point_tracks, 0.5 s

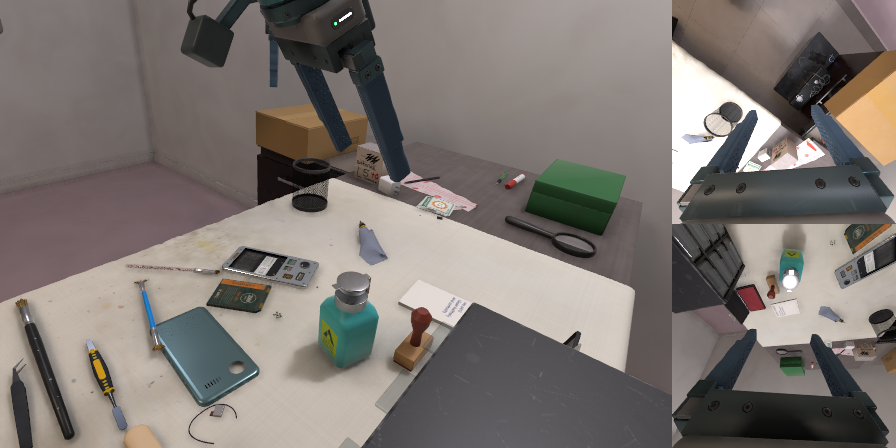R 29 -70 369, 37 65 66, -54 -43 72, 80. L -150 -352 934, -9 88 47, -12 -48 87, 80. Camera 382, 8 -88 -47
0: (315.0, 24.9, 0.289)
1: (399.8, 166.8, 0.332)
2: (336.9, 135.7, 0.405)
10: (273.6, 22.1, 0.878)
11: (273.5, 74.7, 0.978)
12: (272.6, 81.0, 0.891)

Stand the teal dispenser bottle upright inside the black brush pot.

0: (312.6, 57.5, 0.299)
1: (395.1, 191.1, 0.342)
2: (334.8, 156.4, 0.415)
10: (273.1, 33.2, 0.888)
11: (273.2, 84.2, 0.988)
12: (272.2, 91.3, 0.901)
